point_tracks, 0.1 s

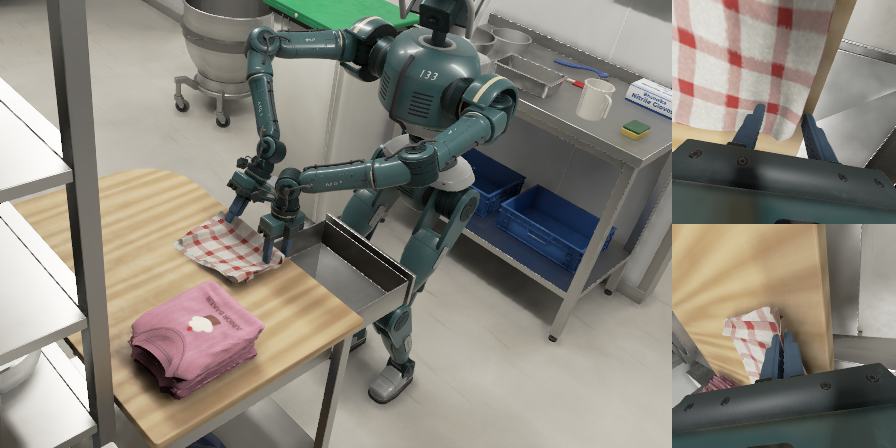R -274 -15 1792, -52 85 12, 52 19 83, 3. L -151 77 1708, -21 82 53, 70 -26 67, 49. Base. Camera 1892, 14 -80 -58
0: (253.4, 178.2, 1.777)
1: (227.5, 216.4, 1.782)
2: (233.2, 218.2, 1.801)
10: (282.7, 214.1, 1.644)
11: (285.0, 250.0, 1.731)
12: (264.2, 257.9, 1.685)
base: (0.000, 0.000, 0.000)

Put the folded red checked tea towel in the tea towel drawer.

0: (253.4, 178.2, 1.777)
1: (227.9, 216.5, 1.783)
2: (232.8, 218.1, 1.800)
10: (282.4, 215.9, 1.648)
11: (284.7, 251.7, 1.734)
12: (263.9, 259.6, 1.688)
